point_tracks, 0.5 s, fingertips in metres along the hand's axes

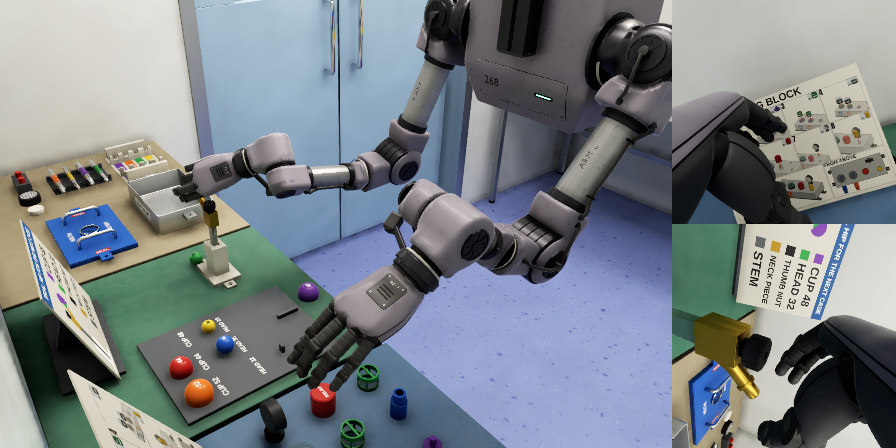R -321 -81 1330, -66 6 75, -67 42 -62, 48, tips 15 15 125, 23 78 125, 5 79 125, -11 40 66, -27 38 59. L -4 164 769, -38 78 49, 69 -11 72, 96, tips 15 12 123, 26 -105 124, 5 -106 125, -16 -106 122, -40 -102 103. Base. Camera 819, -1 -86 -51
0: (219.9, 180.8, 1.240)
1: (204.8, 181.3, 1.351)
2: (180.3, 192.8, 1.310)
3 thumb: (0.015, 0.015, 0.125)
4 index: (0.023, 0.078, 0.125)
5 middle: (0.005, 0.079, 0.125)
6 ring: (-0.011, 0.040, 0.066)
7 little: (-0.027, 0.038, 0.059)
10: (370.1, 281.3, 0.710)
11: (361.2, 337.6, 0.810)
12: (299.5, 361.3, 0.727)
13 thumb: (0.015, 0.012, 0.123)
14 index: (0.026, -0.105, 0.124)
15 middle: (0.005, -0.106, 0.125)
16 ring: (-0.016, -0.106, 0.122)
17 little: (-0.040, -0.102, 0.103)
base: (0.000, 0.000, 0.000)

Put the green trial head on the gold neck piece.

0: (203.2, 158.4, 1.279)
1: (193.7, 177.0, 1.390)
2: (172.6, 190.2, 1.344)
3 thumb: (0.015, 0.016, 0.125)
5 middle: (0.005, 0.078, 0.125)
10: (370.0, 281.3, 0.710)
11: (361.1, 337.6, 0.810)
12: (299.4, 361.3, 0.727)
